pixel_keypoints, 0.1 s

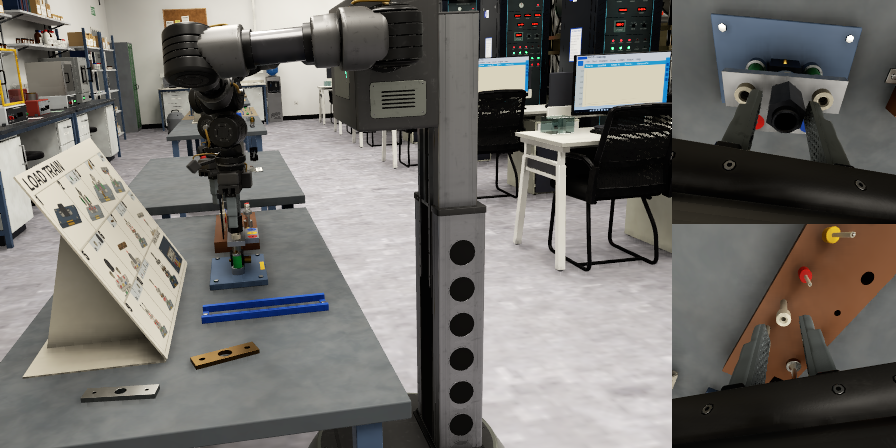R -330 -73 1791, 4 97 25, 58 -23 78, 30. L -237 -10 1455, 3 97 26, -2 -26 97, 42. Base. Camera 1242, -5 -97 -25

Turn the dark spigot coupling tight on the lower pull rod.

R381399500 L395417500393488497404496503 B500500500
